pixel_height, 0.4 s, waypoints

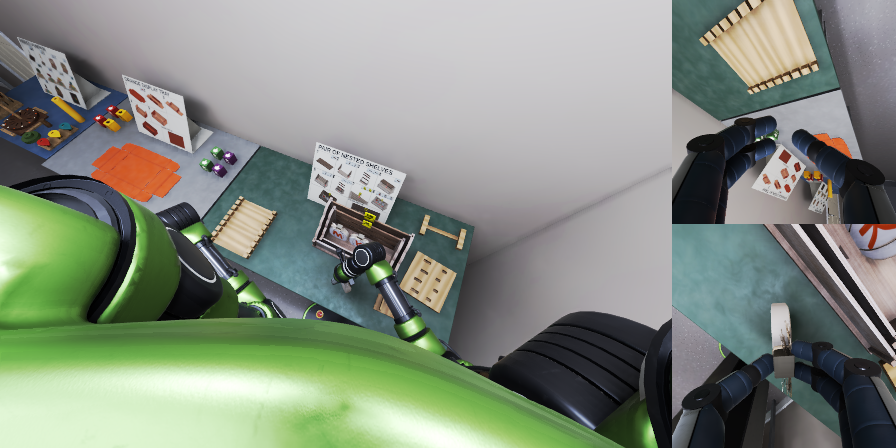R 37 858 175, 2 100 4, 91 -3 41, 12, tips 0 -15 144, 12 15 146, -12 14 147. L -501 704 325, -19 84 51, -86 11 -50, 14, tips 0 16 145, 12 -16 147, -12 -15 147. Base. Camera 1021, 0 91 42, 100 0 0

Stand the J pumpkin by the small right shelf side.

R350272192540463499488t500515493i500488495m500486495 L190224317500500500501t500500500m500500500 B500500500
